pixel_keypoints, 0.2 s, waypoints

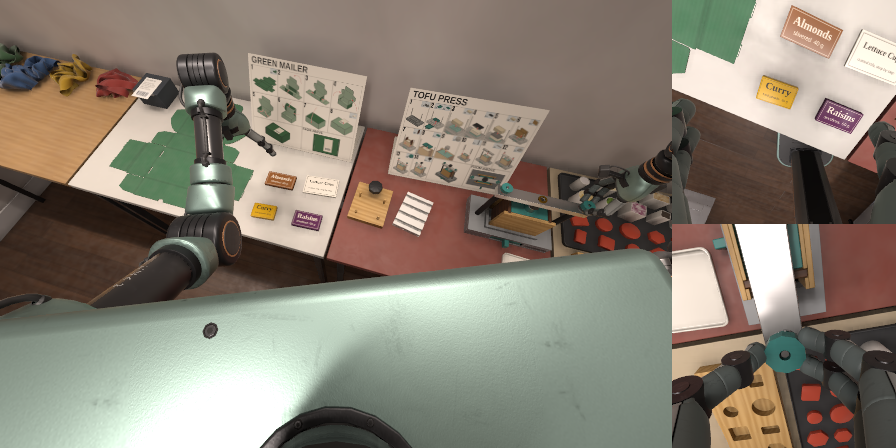R 700 -52 697, 0 39 92, 40 -84 36, 22, tips 0 -21 145, 12 19 146, -12 18 146. L -252 -192 699, 0 40 92, 99 -10 4, 126, tips 0 75 145, 12 -74 147, -12 -74 147. Base. Camera 832, 0 -39 -92

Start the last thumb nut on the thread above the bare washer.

R798436503748475509754467496t500510497i500490496m500494498 L392345500 B500500500
